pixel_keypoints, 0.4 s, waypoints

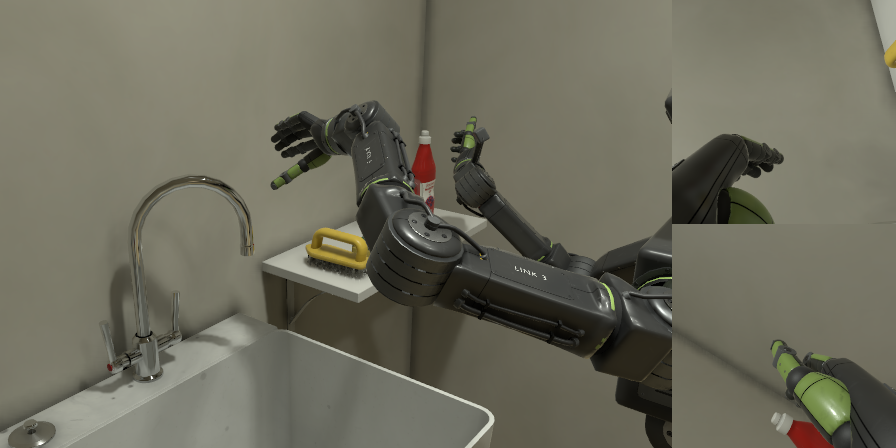R 241 -194 1549, -62 -43 66, 78 -24 58, 0, tips 64 96 80, 23 81 105, 5 84 111, -13 79 106, -32 69 91. L -93 -99 1166, -82 45 35, -5 55 -83, 96, tips 15 12 123, 21 -106 124, 4 -106 125, -13 -107 122, -28 -104 102. Camera 1520, 0 -94 -33

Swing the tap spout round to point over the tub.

R640462521t500501500i500500501m500500500r500500500l500500500 L502442528t500500500m500500500
